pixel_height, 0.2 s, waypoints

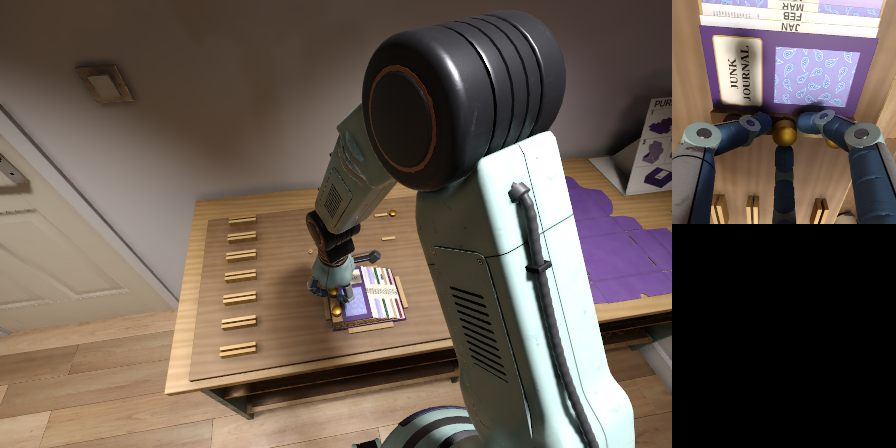R -5 680 339, 0 100 -1, -29 -1 -96, 27, tips 0 -21 146, 19 11 146, -18 11 146. Base. Head -9 52. Camera 765, 0 78 62, 100 0 0

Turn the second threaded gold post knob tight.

R333289085500473500494t500505500i497498500m503498500 B500500500
